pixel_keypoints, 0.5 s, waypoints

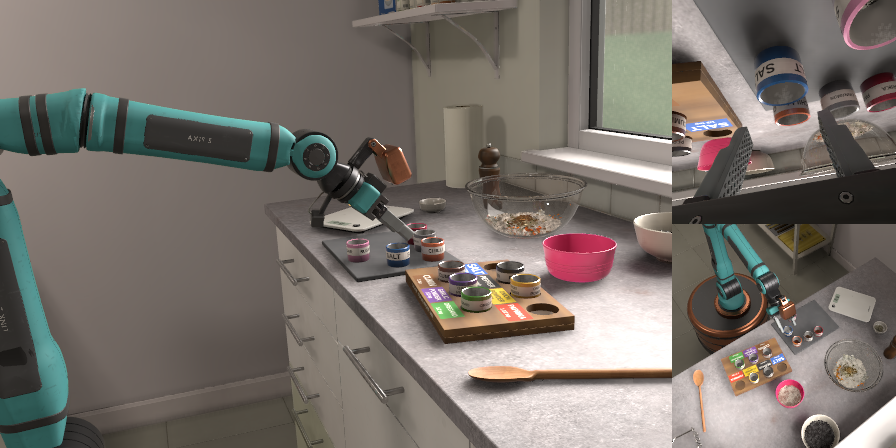R 118 9 1258, 73 59 35, -28 -21 94, 60. Camera 410, -7 -97 -25

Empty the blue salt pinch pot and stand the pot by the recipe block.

R515450503567515505552501504
